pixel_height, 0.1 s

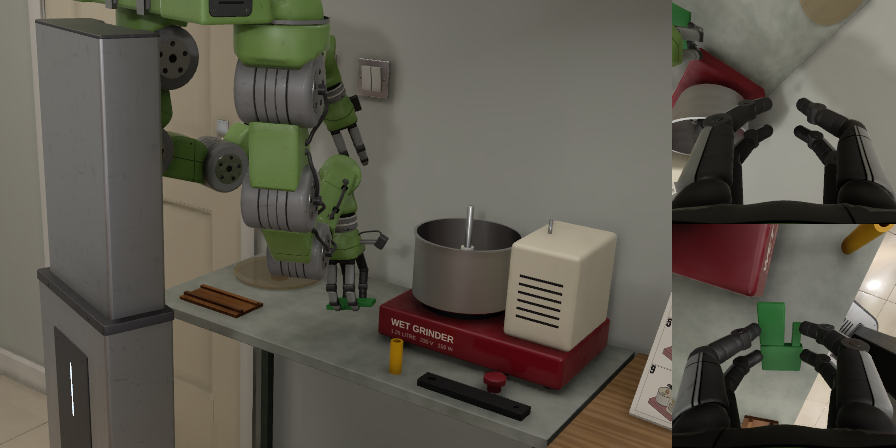R 52 695 1717, 13 99 -7, -30 -3 -95, 41, tips 18 -32 146, 18 25 146, -18 27 145, -18 -34 146. L 53 445 1909, 33 91 26, -18 -21 96, 26, tips 19 21 147, 18 -21 147, -18 -21 147, -18 21 147. Base. Camera 784, 1 30 95, 100 -3 0

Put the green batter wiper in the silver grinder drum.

R351295092493473488485t500536485i500452471m500452473r500549476 L353157338500500500501t500500500i500500500m500500500r500500500
